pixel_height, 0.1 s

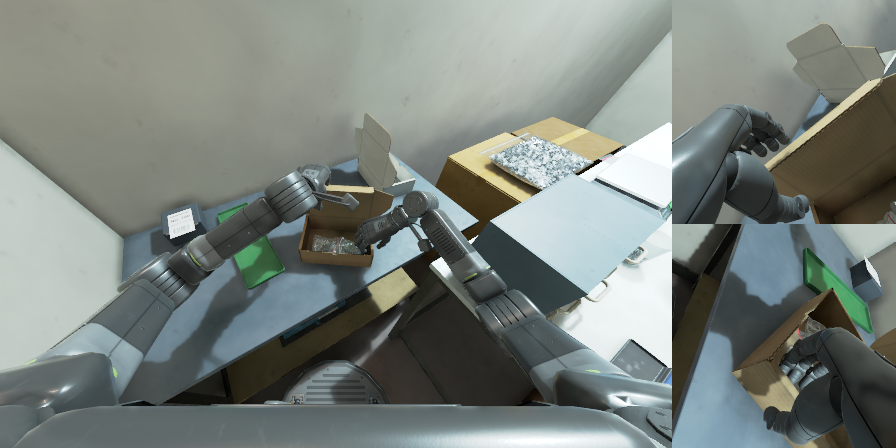R 115 604 407, 0 98 18, -98 3 -18, 34, tips 15 22 124, 21 71 125, 4 71 125, -13 72 121, -27 74 109. L -37 411 449, 3 93 37, -18 37 -91, 59, tips 15 -10 124, 21 -84 126, 4 -84 125, -12 -84 121, -28 -87 109. Base. Head 0 50. Camera 664, 0 77 64, 100 0 0

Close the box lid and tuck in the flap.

R373239099500508501506t500497500i500503500m500503500r500504500l500503500 L308187258500497499503t500502500i500498500m500498500r500498500l500498500 B500500500
